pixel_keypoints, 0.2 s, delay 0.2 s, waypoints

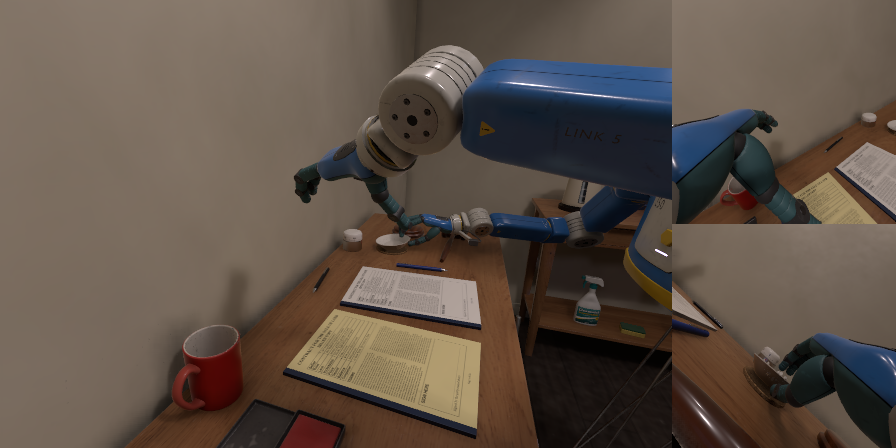R 234 52 1086, -72 64 27, -69 -70 -16, 27, tips 15 37 124, 20 78 125, 4 80 123. L 26 -20 485, 14 65 75, 85 31 -42, 96, tips 15 29 113, 21 -123 114, 4 -123 115. Base. Camera 406, 0 -95 -30

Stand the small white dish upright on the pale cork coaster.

R614473489589520490577500488t500501500i500501500m500500500 L508373500t500500500i500500500m500500501 B500500500
